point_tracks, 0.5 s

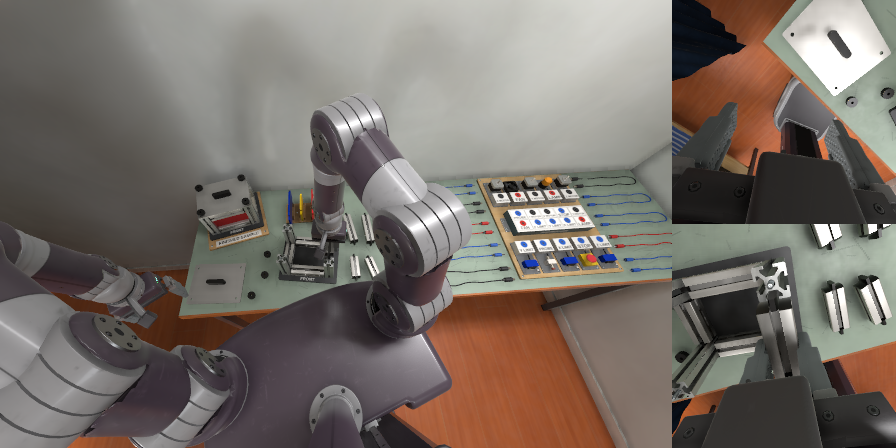R -19 69 812, 0 50 87, 100 7 -4, 29. L -440 204 654, -1 49 87, 79 -53 31, 94. Base. Camera 885, 0 -49 -87
0: (328.0, 226.1, 0.708)
1: (321.2, 244.1, 0.813)
2: (336.6, 245.2, 0.811)
10: (129.3, 290.8, 0.549)
11: (183.6, 289.5, 0.671)
12: (138.8, 317.4, 0.636)
base: (0.000, 0.000, 0.000)

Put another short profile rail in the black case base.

0: (328.1, 227.4, 0.713)
1: (322.7, 245.3, 0.818)
2: (335.2, 246.2, 0.816)
10: (129.4, 290.8, 0.549)
11: (183.6, 289.5, 0.671)
12: (138.8, 317.5, 0.636)
